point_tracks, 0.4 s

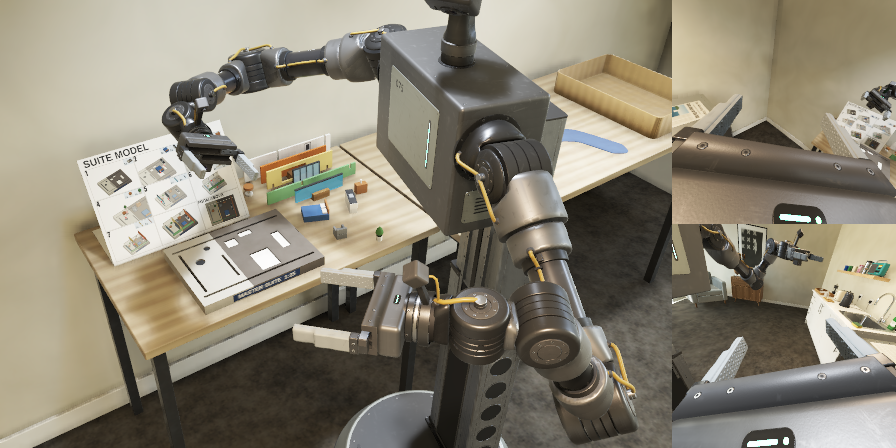R -215 -102 1347, 55 56 -62, -75 1 -66, 110. L -25 103 890, -96 -11 25, 27 -53 81, 110. Base. Camera 2022, 1 -80 -60
0: (200.4, 142.3, 1.422)
1: (253.8, 172.8, 1.390)
2: (197.3, 170.4, 1.304)
10: (406.8, 314.9, 0.861)
11: (329.6, 273.1, 0.943)
12: (300.7, 335.0, 0.838)
base: (0.000, 0.000, 0.000)

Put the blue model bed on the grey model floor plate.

0: (200.8, 142.0, 1.422)
1: (254.2, 172.4, 1.390)
2: (197.8, 169.9, 1.305)
10: (407.4, 313.7, 0.861)
11: (330.1, 272.1, 0.944)
12: (301.4, 333.7, 0.838)
base: (0.035, -0.004, -0.247)
